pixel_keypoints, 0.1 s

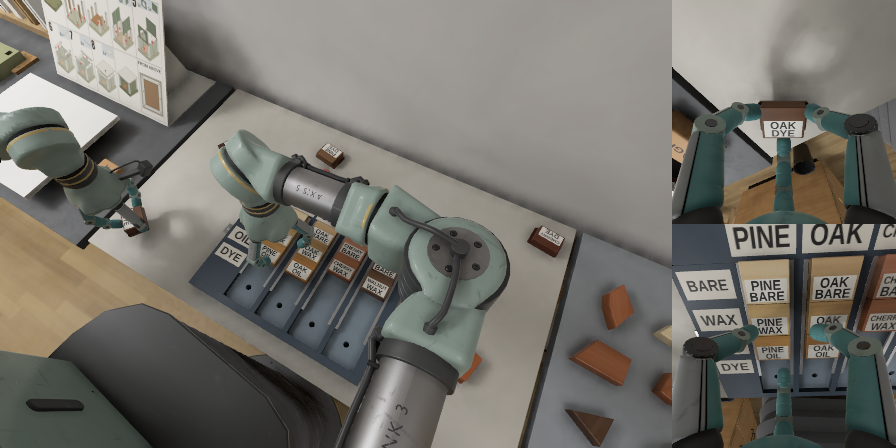R -109 35 655, 2 46 89, 47 78 -42, 67, tips 0 -41 147, 36 20 147, -36 20 146. L -422 -11 700, 2 47 88, 83 48 -28, 46, tips 0 34 147, 30 -18 147, -20 -12 144. Base. Camera 655, -2 -47 -88

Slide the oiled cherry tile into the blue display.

R463503446467519457474579453t500500500i500501500m501500501 L277438448323498459304483452t500488497i487514495m506503497 B500500500
